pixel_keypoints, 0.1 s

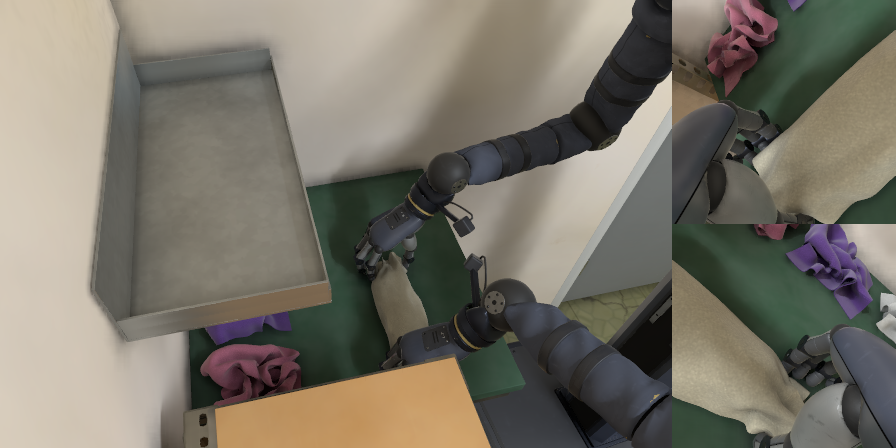R 103 84 978, 2 69 72, -95 24 -20, 59, tips 15 14 125, 21 86 127, 4 90 125, -12 90 122, -27 90 109. L 134 245 842, 1 71 70, 100 -4 3, 58, tips 15 -13 125, 21 -86 126, 4 -87 125, -13 -85 122, -27 -87 109. Camera 818, -1 -64 -76

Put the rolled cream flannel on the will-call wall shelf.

R554501501564559499537571503t501513498i500491499m500491500r500492500l500494500 L587659503596719502563722503t502487498i500511500m500507500r500506500l500506500
